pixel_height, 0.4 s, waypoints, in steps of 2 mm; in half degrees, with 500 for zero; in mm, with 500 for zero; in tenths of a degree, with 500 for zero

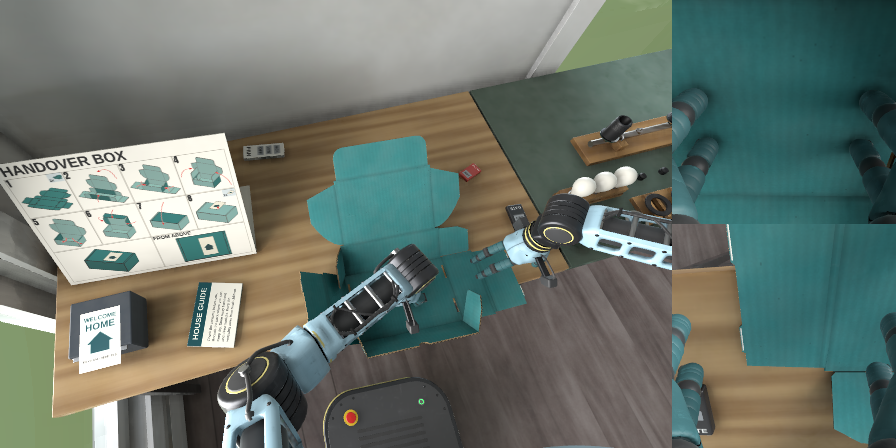R 397 771 270, 0 100 1, -98 0 -22, 112, tips 19 -66 131, 19 68 130, -19 66 131, -19 -66 131. L 140 812 191, 0 100 0, -98 0 -21, 94, tips 19 55 131, 19 -55 131, -19 -55 131, -19 55 131. Base. Camera 1607, 2 91 42, 100 -2 0

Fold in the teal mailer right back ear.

R501216409499500500500t500500500i500499500m500500500r500500500 L389301392500500500485t500498501i500504501m500498501r500496502 B500500500
